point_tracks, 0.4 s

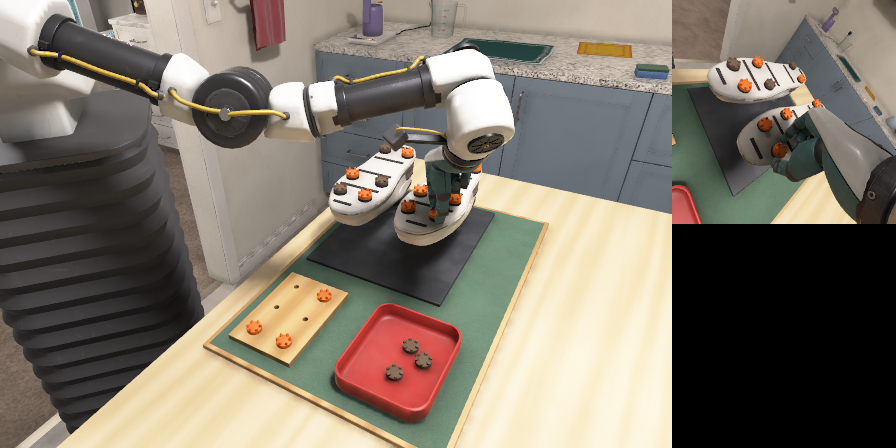R 165 -24 794, 4 83 56, -4 -56 83, 15, tips 15 26 125, 15 68 126, 6 44 74, -10 40 66, -21 39 59. Base. Camera 1445, -4 -83 -56
0: (442.2, 140.2, 0.727)
1: (438.5, 214.0, 0.779)
2: (433.9, 202.5, 0.808)
3: (0.015, 0.026, 0.125)
4: (0.015, 0.068, 0.126)
5: (0.006, 0.044, 0.074)
6: (-0.010, 0.040, 0.066)
7: (-0.021, 0.039, 0.059)
base: (0.000, 0.000, 0.000)

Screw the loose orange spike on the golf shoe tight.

0: (442.6, 140.0, 0.727)
1: (437.1, 211.2, 0.785)
2: (435.7, 204.7, 0.802)
3: (0.016, 0.038, 0.122)
4: (0.017, 0.054, 0.123)
5: (0.006, 0.044, 0.073)
6: (-0.010, 0.041, 0.065)
7: (-0.021, 0.039, 0.058)
